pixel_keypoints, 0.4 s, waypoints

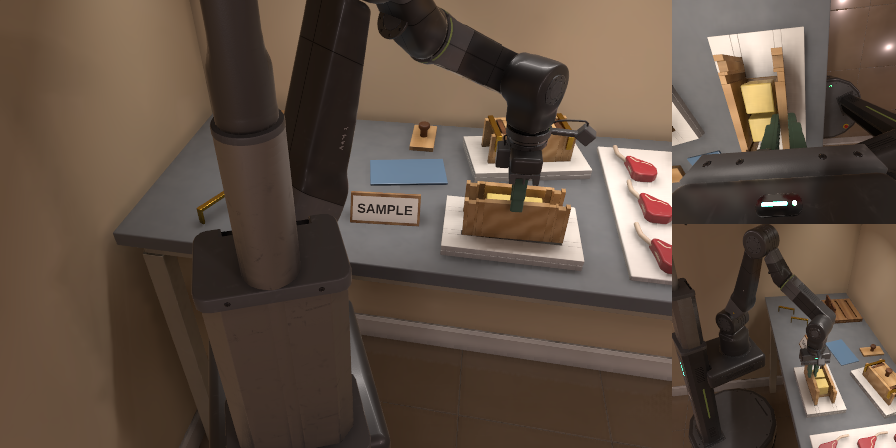R 320 -40 978, 7 78 62, -22 62 -75, 11. Base. Camera 704, -4 -78 -63

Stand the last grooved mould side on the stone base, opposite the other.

R687383505677465500678475509 B500500500
